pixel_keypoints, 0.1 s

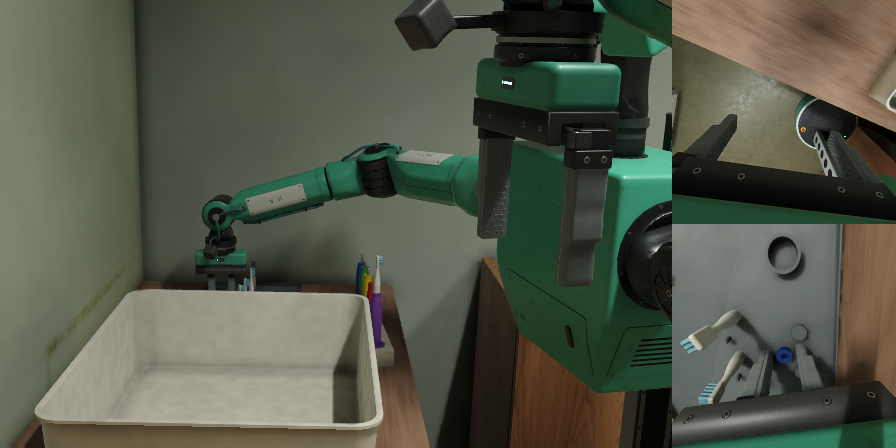R -258 177 1802, -2 97 23, -100 0 -7, 29. L 132 12 543, -2 97 23, -23 -23 95, 110. Base. Camera 606, 2 -97 -23

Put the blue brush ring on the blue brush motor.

R385540500393616500380616500 L705257500651493500740565500 B500500500
